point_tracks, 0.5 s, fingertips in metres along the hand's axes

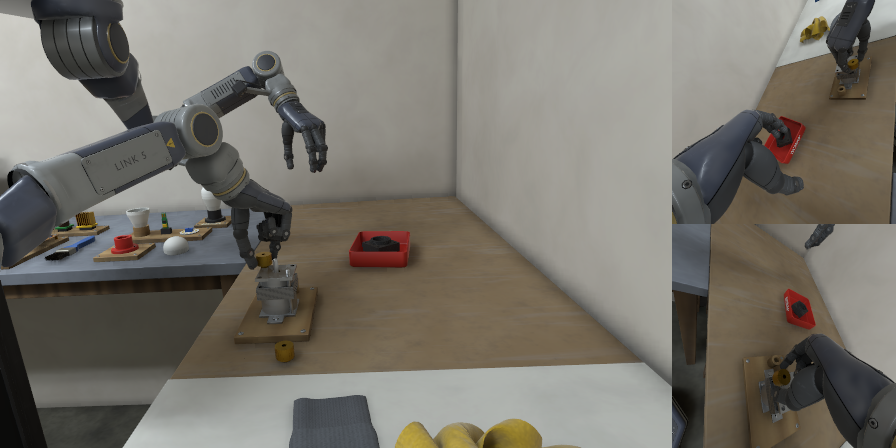R -119 53 713, 6 97 25, 63 -23 74, 17, tips 14 24 124, 16 68 125, 7 44 67, -10 42 59, -22 41 53. L -73 -131 959, 7 96 26, -69 -15 71, 74, tips 15 -2 124, 24 -92 126, 6 -91 126, -10 -40 66, -21 -39 59. Base. Camera 326, -6 -96 -26
0: (253.9, 182.7, 0.683)
1: (253.4, 258.5, 0.699)
2: (270.4, 252.0, 0.726)
3 thumb: (0.014, 0.024, 0.124)
4 index: (0.016, 0.068, 0.125)
5 middle: (0.007, 0.044, 0.067)
6 ring: (-0.010, 0.042, 0.059)
7 little: (-0.022, 0.041, 0.053)
10: (297.1, 107.4, 0.928)
11: (288.9, 162.6, 0.993)
12: (315.9, 164.7, 0.926)
13 thumb: (0.015, -0.002, 0.124)
14 index: (0.024, -0.092, 0.126)
15 middle: (0.006, -0.091, 0.126)
16 ring: (-0.010, -0.040, 0.066)
17 little: (-0.021, -0.039, 0.059)
base: (0.000, 0.000, 0.000)

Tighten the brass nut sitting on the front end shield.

0: (254.8, 183.0, 0.682)
1: (264.2, 258.2, 0.699)
2: (261.5, 253.0, 0.725)
3 thumb: (0.015, 0.030, 0.124)
4 index: (0.015, 0.064, 0.125)
5 middle: (0.006, 0.044, 0.074)
6 ring: (-0.010, 0.040, 0.066)
7 little: (-0.021, 0.039, 0.060)
10: (297.2, 107.4, 0.928)
11: (289.0, 162.6, 0.993)
12: (316.0, 164.7, 0.926)
15 middle: (0.006, -0.092, 0.126)
